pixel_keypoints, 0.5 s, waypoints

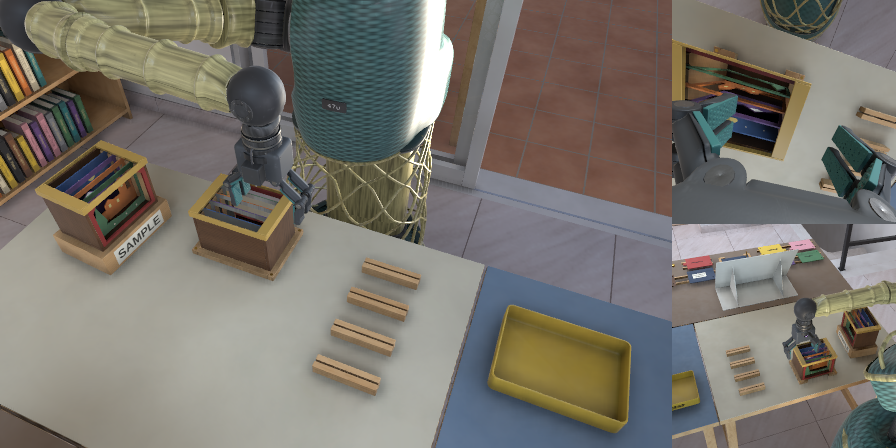R -116 -33 953, 1 68 74, 92 28 -27, 112. Camera 804, 0 -69 -73

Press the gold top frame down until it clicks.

R397389528375450524437479526
